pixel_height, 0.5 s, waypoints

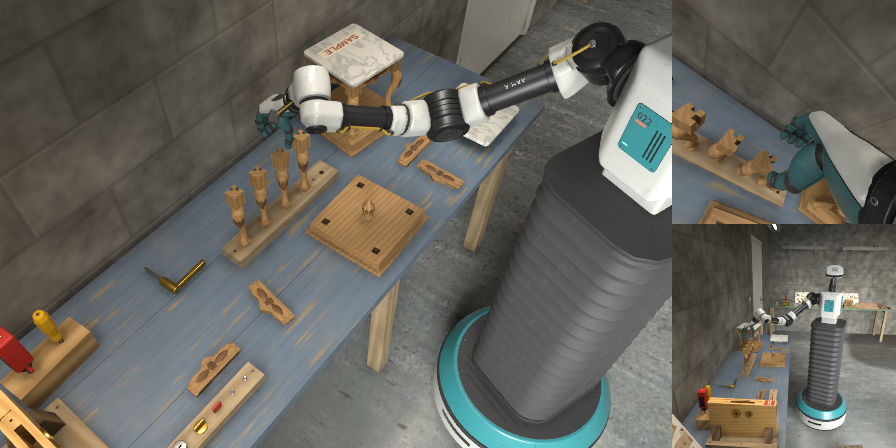R -142 979 1028, 0 100 0, -79 0 62, 54, tips 15 12 125, 21 81 126, 4 81 125, -12 82 122, -28 84 109. Base. Camera 1268, 0 79 62, 100 0 0

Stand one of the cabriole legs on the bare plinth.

R278155224500500500493t500503500i500498500m500500501r500499500l500498500 B500500500
